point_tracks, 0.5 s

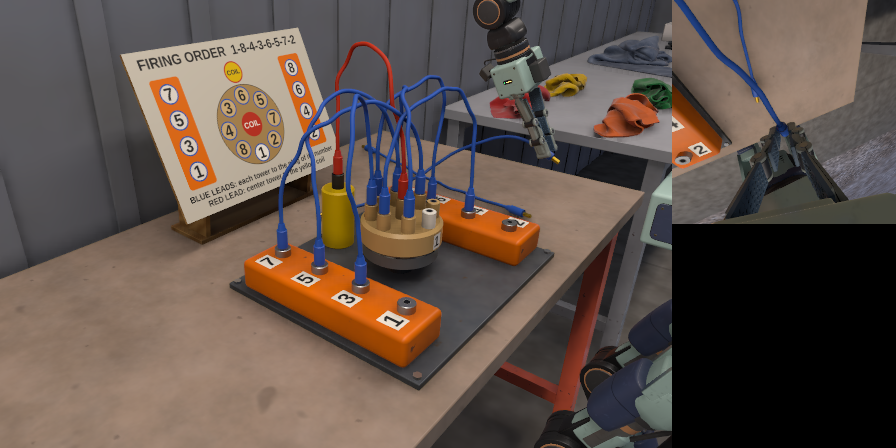R 411 -156 1103, 42 85 30, 64 -52 57, 16. Base. Camera 1311, 0 -89 -45
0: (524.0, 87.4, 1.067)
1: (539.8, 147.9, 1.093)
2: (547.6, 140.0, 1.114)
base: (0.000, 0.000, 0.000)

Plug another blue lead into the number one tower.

0: (530.7, 96.2, 0.981)
1: (538.0, 163.3, 1.010)
2: (546.4, 159.8, 1.017)
